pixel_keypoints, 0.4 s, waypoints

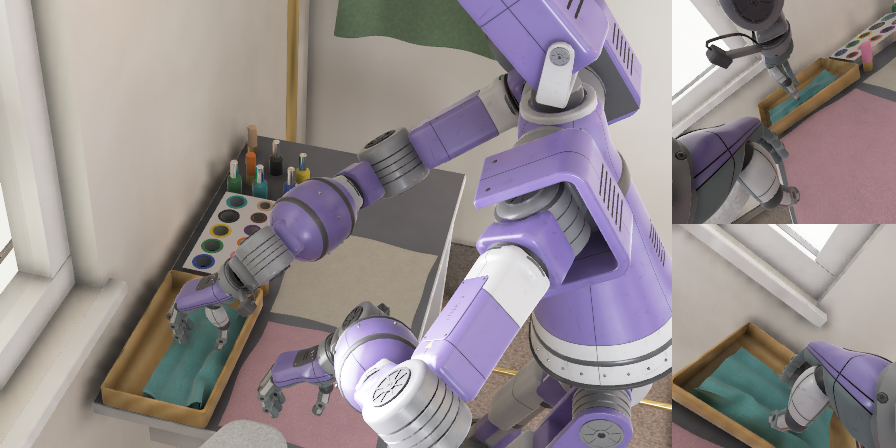R -219 187 1692, -4 78 63, -97 -19 17, 42, tips 15 19 124, 21 76 126, 4 76 126, -12 76 122. L -57 274 1590, -4 78 63, 97 19 -17, 44, tips 15 -18 124, 21 -77 126, 4 -77 126, -13 -77 122. Base. Camera 1281, 4 -78 -63

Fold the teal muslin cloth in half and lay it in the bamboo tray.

R363600505383685505350674504t500500500i500501500m500500501r500500500 L463683500483772500441759501t500501500i500499500m500500500 B500500500
